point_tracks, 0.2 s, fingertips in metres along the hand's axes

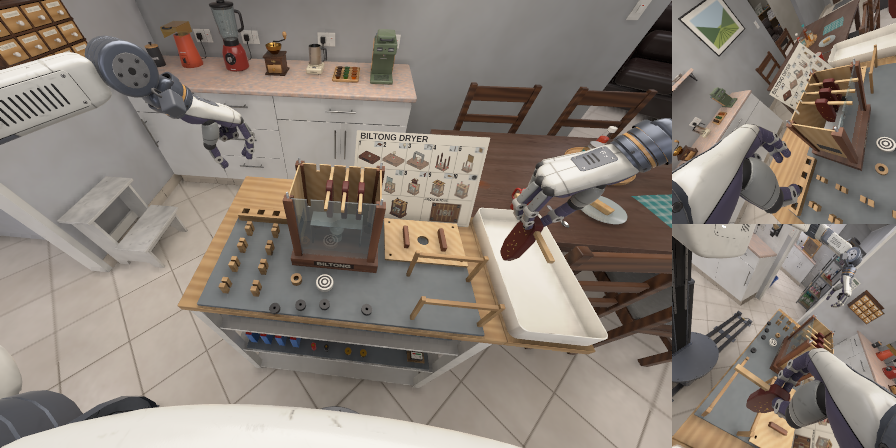R 356 -7 446, 0 64 77, -99 -8 7, 11, tips 16 34 124, 24 60 125, 7 60 125, -10 42 57, -22 42 51. L -220 -147 550, 0 65 76, -72 53 -45, 39, tips 15 -20 124, 23 -73 126, 6 -73 125, -10 -40 66, -22 -39 59. Base. Head 6 50. Camera 691, 0 -65 -76
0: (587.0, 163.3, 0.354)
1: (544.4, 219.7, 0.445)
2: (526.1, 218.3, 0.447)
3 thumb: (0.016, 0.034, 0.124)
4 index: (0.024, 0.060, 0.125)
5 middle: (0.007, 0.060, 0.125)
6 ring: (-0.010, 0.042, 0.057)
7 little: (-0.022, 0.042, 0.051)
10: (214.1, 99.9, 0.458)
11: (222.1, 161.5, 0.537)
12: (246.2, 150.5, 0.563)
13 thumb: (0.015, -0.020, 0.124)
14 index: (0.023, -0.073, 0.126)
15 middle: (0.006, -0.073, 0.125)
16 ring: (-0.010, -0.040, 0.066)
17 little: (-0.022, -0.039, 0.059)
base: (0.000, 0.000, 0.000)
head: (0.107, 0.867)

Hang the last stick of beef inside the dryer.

0: (607.5, 123.3, 0.315)
1: (552.8, 193.9, 0.406)
2: (539.8, 193.1, 0.408)
3 thumb: (0.017, 0.050, 0.118)
4 index: (0.023, 0.053, 0.122)
5 middle: (0.006, 0.052, 0.122)
7 little: (-0.021, 0.041, 0.052)
10: (214.0, 99.8, 0.458)
11: (222.0, 161.4, 0.537)
12: (246.1, 150.4, 0.563)
14 index: (0.023, -0.074, 0.126)
16 ring: (-0.010, -0.040, 0.065)
